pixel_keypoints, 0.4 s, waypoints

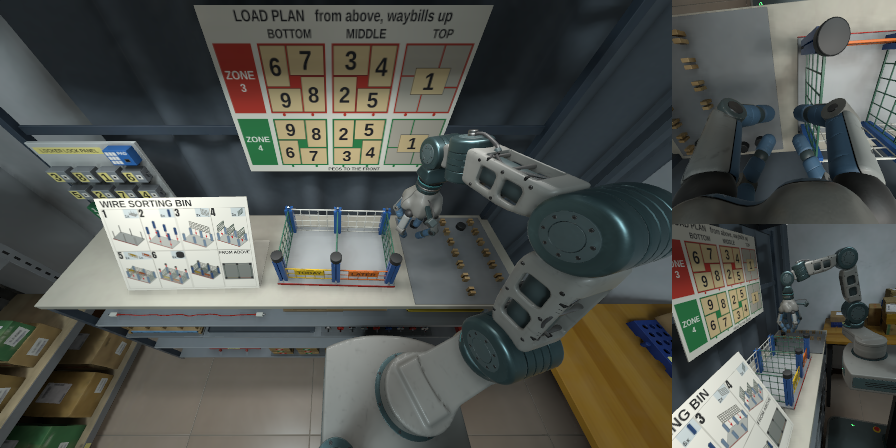R 229 12 686, -1 64 76, -64 -59 49, 41, tips 0 -30 157, 30 0 158, 0 31 158, -30 0 157. Base. Camera 1551, 0 -65 -76

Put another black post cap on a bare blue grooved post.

R593444696590488678573473671t500500500i500500500m500499500r500500500 B500500500
